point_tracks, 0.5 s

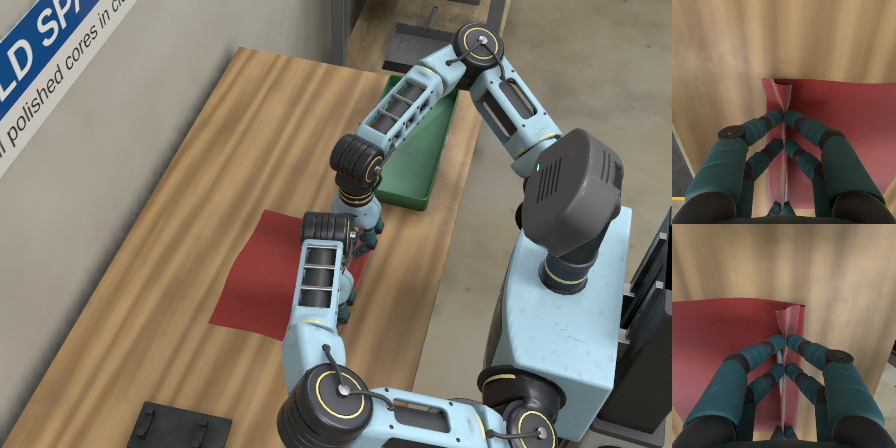R 36 33 1385, 1 62 79, 95 23 -19, 0, tips 18 -5 132, 19 10 132, -19 8 133, -19 -6 133. L -15 152 1291, 0 62 78, -95 -24 19, 0, tips 19 7 133, 19 -8 133, -19 -8 133, -19 7 133. Base. Camera 1156, 0 -62 -79
0: (355.3, 199.1, 1.290)
1: (349.3, 239.8, 1.387)
2: (359.8, 242.4, 1.383)
3: (0.018, -0.005, 0.132)
4: (0.019, 0.010, 0.132)
5: (-0.019, 0.008, 0.133)
6: (-0.019, -0.006, 0.133)
10: (325.4, 272.1, 1.196)
11: (320.9, 310.7, 1.292)
12: (332.0, 313.7, 1.289)
13: (0.019, 0.007, 0.133)
14: (0.019, -0.008, 0.133)
15: (-0.019, -0.008, 0.133)
16: (-0.019, 0.007, 0.133)
base: (0.000, 0.000, 0.000)

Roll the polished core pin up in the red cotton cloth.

0: (324.9, 196.1, 1.310)
1: (320.7, 236.3, 1.407)
2: (330.9, 238.9, 1.403)
3: (0.019, 0.020, 0.116)
4: (0.019, -0.026, 0.107)
5: (-0.019, -0.028, 0.106)
6: (-0.019, 0.030, 0.105)
10: (292.7, 267.8, 1.216)
11: (290.2, 305.9, 1.312)
12: (301.1, 308.9, 1.309)
13: (0.019, -0.020, 0.116)
14: (0.019, 0.029, 0.107)
15: (-0.019, 0.031, 0.106)
16: (-0.019, -0.032, 0.106)
